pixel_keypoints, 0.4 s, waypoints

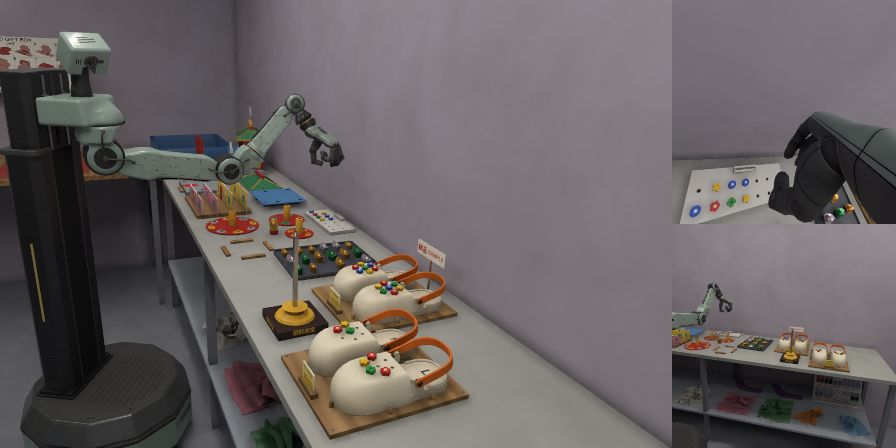R -38 -217 1974, -4 94 33, 98 11 -17, 13, tips 22 34 129, 23 79 131, 8 53 89, -13 49 80. Base. Camera 667, 4 -94 -33

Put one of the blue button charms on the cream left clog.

R494429526489471530498475521t500500500i500500499m500500500r500500500 B500500500
